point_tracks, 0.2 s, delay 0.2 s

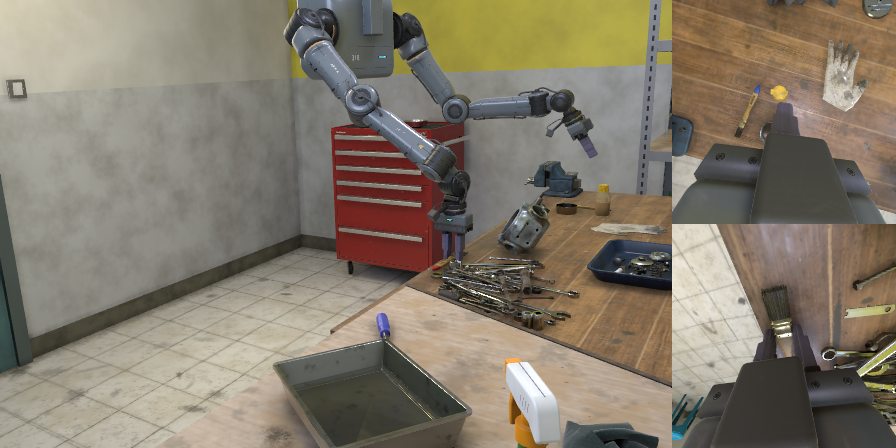R 332 88 1757, 4 97 24, 79 12 -60, 27. L 878 -242 2128, 51 86 4, -46 31 -83, 0. Base. Camera 1317, -4 -97 -24
0: (452.9, 212.6, 1.729)
1: (445.1, 252.8, 1.771)
2: (460.1, 255.2, 1.743)
10: (574.0, 122.1, 2.123)
11: (591.0, 153.1, 2.120)
12: (591.6, 151.9, 2.137)
base: (0.000, 0.000, 0.000)

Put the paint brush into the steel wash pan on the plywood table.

0: (452.8, 211.6, 1.728)
1: (449.3, 252.5, 1.763)
2: (455.7, 253.5, 1.751)
